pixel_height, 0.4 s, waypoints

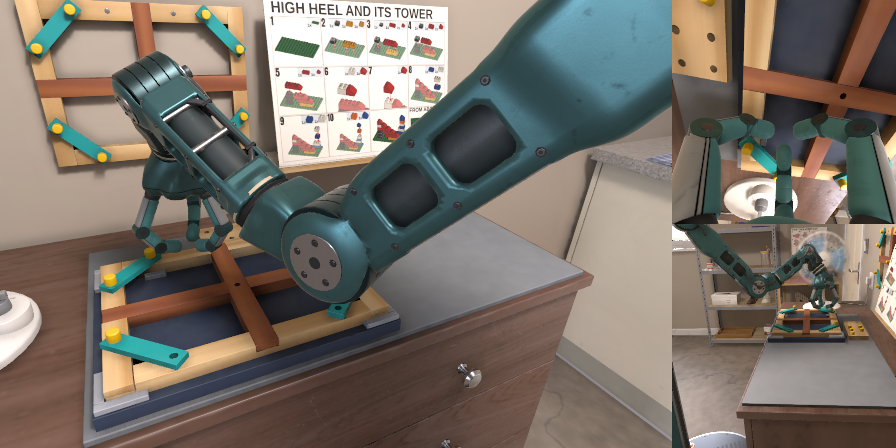R -202 307 534, 0 100 0, 13 0 -99, 24, tips 0 -21 137, 18 10 136, -17 10 136. Base. Camera 386, 1 44 90, 100 -3 0

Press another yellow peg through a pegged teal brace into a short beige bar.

R236206076500510500501t500500500i500500500m500501500 B500500500
